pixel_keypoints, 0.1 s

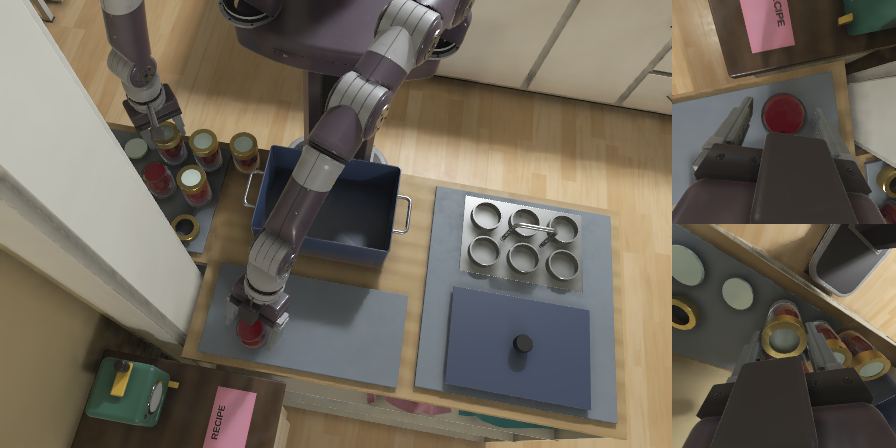R -366 -192 1133, -4 39 92, 86 -45 23, 59. L -160 200 1010, -26 69 67, -85 -49 17, 84. Base. Camera 1080, 4 -39 -92

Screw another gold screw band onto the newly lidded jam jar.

R314315502307366508352365496 L426600506401642503430671509 B500500500
